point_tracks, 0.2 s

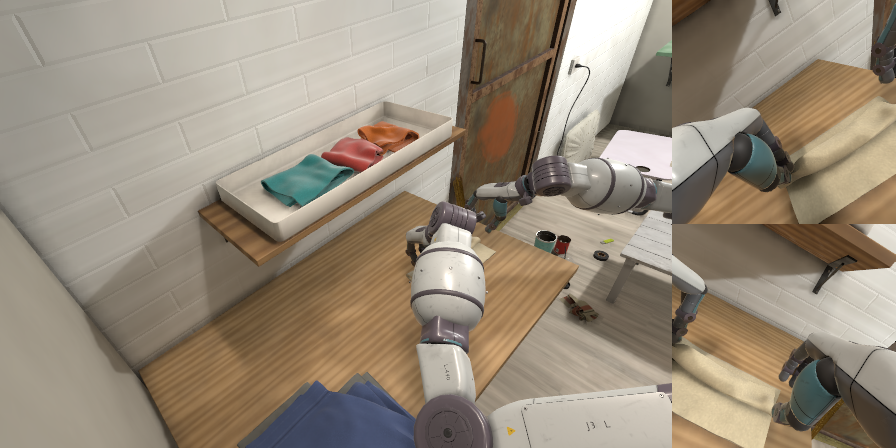R 446 -5 1149, -6 76 64, -64 -53 57, 38, tips 21 29 153, 30 87 155, 5 87 154. L 257 115 1072, 17 79 58, 55 41 -73, 0, tips 18 -47 154, 30 -58 153, 7 -64 155. Base. Camera 844, -11 -78 -61
0: (492.7, 189.4, 1.072)
1: (487.9, 226.4, 1.133)
2: (471.9, 216.6, 1.165)
3: (0.021, 0.029, 0.153)
4: (0.030, 0.087, 0.155)
5: (0.005, 0.087, 0.154)
10: (422.8, 230.5, 1.002)
11: (426.9, 264.8, 1.065)
12: (421.8, 261.4, 1.079)
13: (0.018, -0.047, 0.154)
14: (0.030, -0.058, 0.153)
15: (0.007, -0.064, 0.155)
base: (0.000, 0.000, 0.000)

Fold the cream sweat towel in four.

0: (492.7, 189.5, 1.072)
1: (487.9, 226.5, 1.132)
2: (471.9, 216.7, 1.165)
5: (0.006, 0.087, 0.154)
10: (424.4, 231.2, 0.996)
11: (427.7, 265.2, 1.061)
12: (422.6, 261.7, 1.075)
13: (0.026, -0.084, 0.138)
14: (0.028, -0.038, 0.144)
15: (0.007, -0.052, 0.149)
